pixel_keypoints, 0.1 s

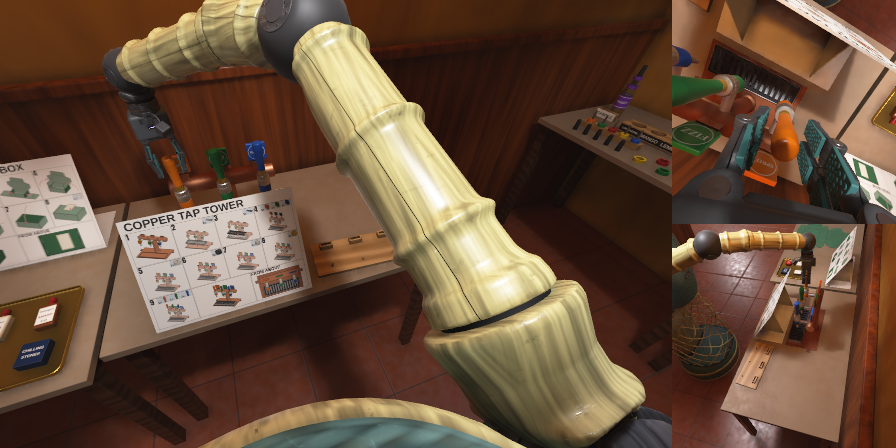R -436 -155 798, 0 72 69, -87 35 -36, 46. Base. Camera 1476, 0 -72 -69

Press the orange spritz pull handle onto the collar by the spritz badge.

R310327471 B500500500
